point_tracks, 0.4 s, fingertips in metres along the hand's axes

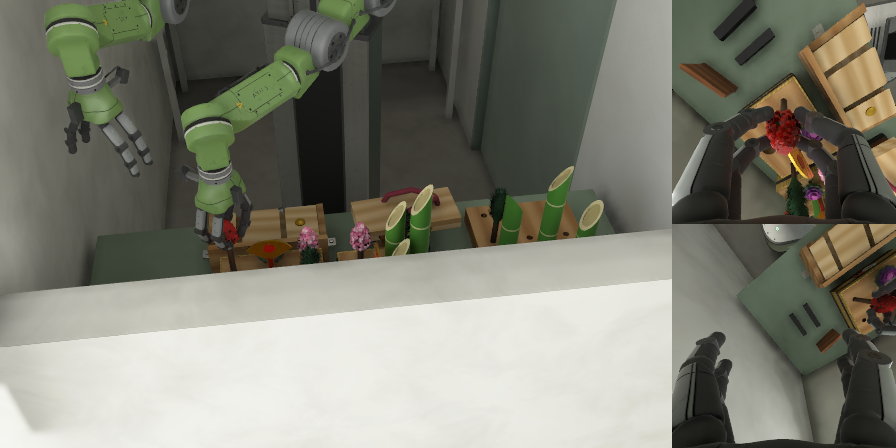R -418 -131 1408, 3 71 70, 88 31 -36, 126, tips 18 -74 147, 18 74 147, -18 74 147, -18 -74 147. L -207 19 1451, 3 71 70, 51 -61 60, 21, tips 19 18 146, 18 -19 146, -18 -18 146, -18 18 146. Base. Camera 1188, -3 -71 -70
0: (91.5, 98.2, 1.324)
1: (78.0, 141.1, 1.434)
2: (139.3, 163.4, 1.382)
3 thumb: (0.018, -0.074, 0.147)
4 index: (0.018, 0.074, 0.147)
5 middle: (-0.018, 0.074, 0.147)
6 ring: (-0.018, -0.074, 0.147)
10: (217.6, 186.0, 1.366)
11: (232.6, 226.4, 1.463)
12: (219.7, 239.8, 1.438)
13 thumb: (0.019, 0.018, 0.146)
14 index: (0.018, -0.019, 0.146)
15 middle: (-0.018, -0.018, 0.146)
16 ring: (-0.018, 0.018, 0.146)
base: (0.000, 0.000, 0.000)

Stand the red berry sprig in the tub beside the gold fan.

0: (91.6, 98.3, 1.324)
1: (78.0, 141.1, 1.434)
2: (139.4, 163.4, 1.382)
10: (218.7, 189.3, 1.372)
11: (231.2, 231.7, 1.465)
12: (223.1, 240.2, 1.449)
13 thumb: (0.019, 0.010, 0.143)
14 index: (0.019, -0.007, 0.142)
15 middle: (-0.017, -0.006, 0.142)
16 ring: (-0.017, 0.007, 0.142)
